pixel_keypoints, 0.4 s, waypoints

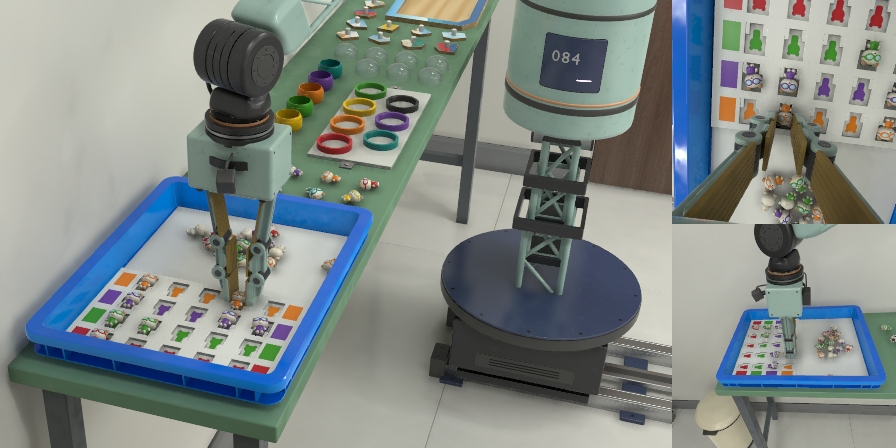R -134 85 1430, -4 87 50, -96 -17 24, 21. Camera 847, 3 -86 -51

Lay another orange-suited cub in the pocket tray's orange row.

R406480500418593501394585500
